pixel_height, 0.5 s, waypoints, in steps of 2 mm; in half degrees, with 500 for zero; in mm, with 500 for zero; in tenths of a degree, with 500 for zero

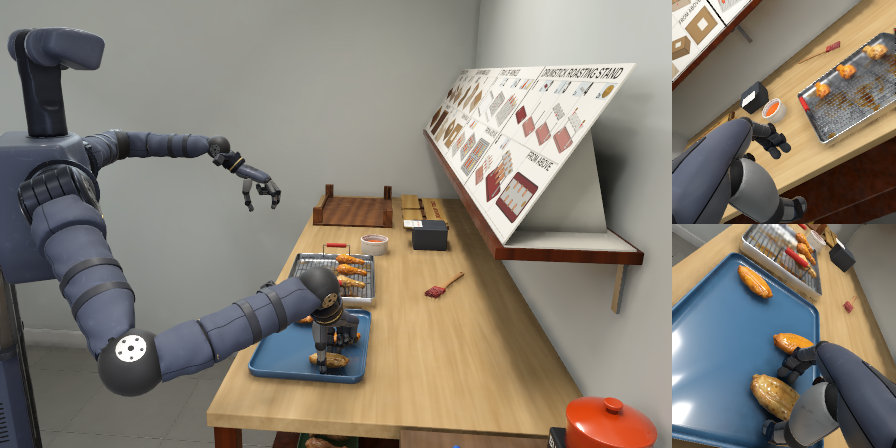R -10 549 948, 0 100 0, 31 0 95, 54, tips 15 13 125, 24 82 125, 6 81 126, -10 40 66, -21 39 60. L -225 402 1604, 14 99 0, -99 14 2, 55, tips 15 -12 125, 24 -81 125, 6 -82 125, -10 -40 66, -21 -39 60. Base. Camera 1471, 0 28 96, 100 -1 0

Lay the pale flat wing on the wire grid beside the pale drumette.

R328357461500500500487t500507500i500492500m500491500r500500500l501500499 L261205534500500500499t500500500i500500500r500500499l500500500 B500500500
